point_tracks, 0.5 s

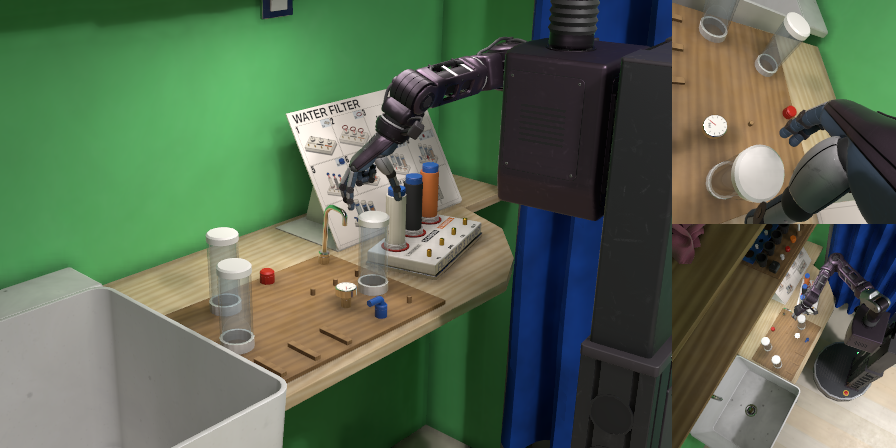R 67 -44 1622, 17 92 35, -98 16 6, 71, tips 13 -2 105, 20 81 106, 6 81 105, -8 34 56, -18 33 50. Base. Camera 733, 0 -93 -36
0: (361.9, 133.7, 1.579)
1: (398.2, 193.9, 1.619)
2: (347.8, 202.3, 1.625)
3: (0.013, -0.002, 0.105)
4: (0.020, 0.081, 0.106)
5: (0.006, 0.081, 0.105)
6: (-0.008, 0.034, 0.056)
7: (-0.018, 0.033, 0.050)
base: (0.000, 0.000, 0.000)

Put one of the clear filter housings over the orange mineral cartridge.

0: (361.7, 154.8, 1.591)
1: (397.8, 213.9, 1.631)
2: (347.7, 222.1, 1.637)
5: (0.005, 0.081, 0.105)
